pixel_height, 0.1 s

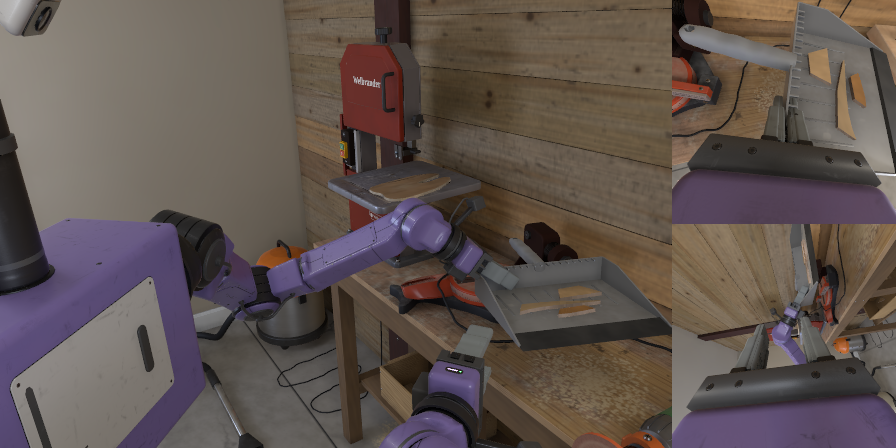R 147 417 587, 46 1 89, -1 100 0, 46. L 283 496 926, 80 60 3, 10 -9 -99, 7. Camera 714, -3 37 93, 100 7 0

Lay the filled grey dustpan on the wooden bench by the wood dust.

R477353297500500500500 L509283203499482499493
